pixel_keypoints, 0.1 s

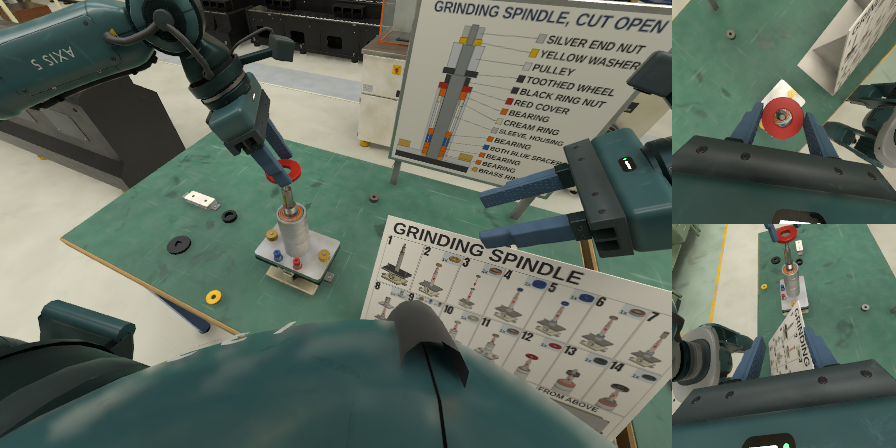R 179 -8 294, -70 23 68, 34 -72 60, 54. L -84 -94 412, 40 56 73, 9 76 -64, 56. Base. Head 15 50. Camera 566, 0 -64 -77

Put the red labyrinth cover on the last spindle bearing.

R816433500 L396314512446436515447395504 B500500500
